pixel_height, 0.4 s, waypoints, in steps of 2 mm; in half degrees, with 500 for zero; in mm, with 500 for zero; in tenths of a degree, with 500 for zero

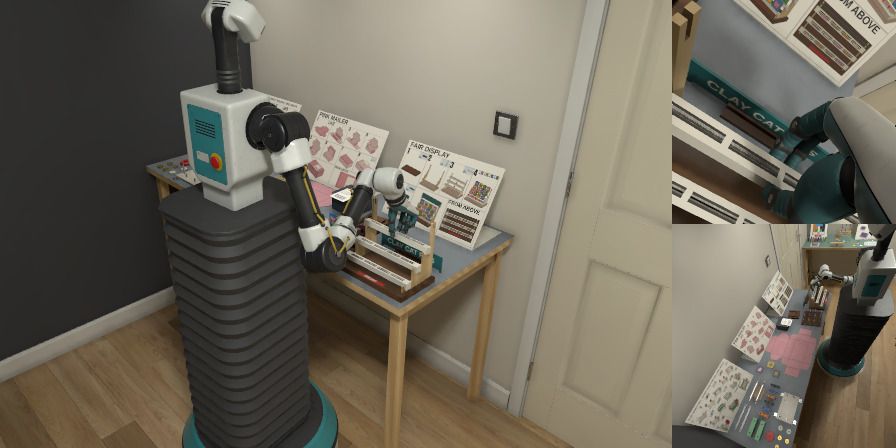R 192 858 1560, -13 99 -9, 71 15 69, 17, tips 15 30 124, 24 62 126, 6 63 125, -11 43 56, -22 42 51. Base. Camera 1798, 0 47 88, 100 0 0

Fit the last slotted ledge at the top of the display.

R397232469499500498485t501513496i499493498m500494498r500500500l500500500 B500500500
